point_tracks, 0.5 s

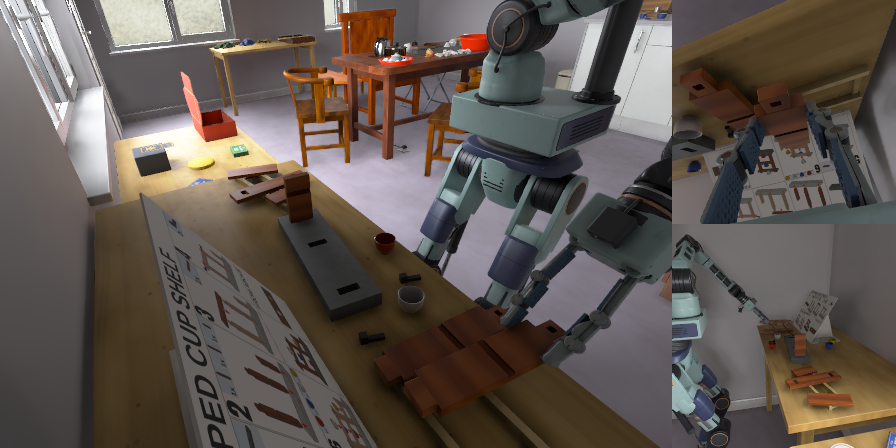R 253 135 460, -59 79 16, 41 46 -79, 52. Base. Camera 459, -5 -84 -54
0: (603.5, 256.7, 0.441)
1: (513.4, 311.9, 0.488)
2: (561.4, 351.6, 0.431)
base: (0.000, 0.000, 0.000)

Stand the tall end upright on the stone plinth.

0: (547.2, 201.3, 0.419)
1: (468.4, 254.5, 0.504)
2: (479.9, 284.5, 0.451)
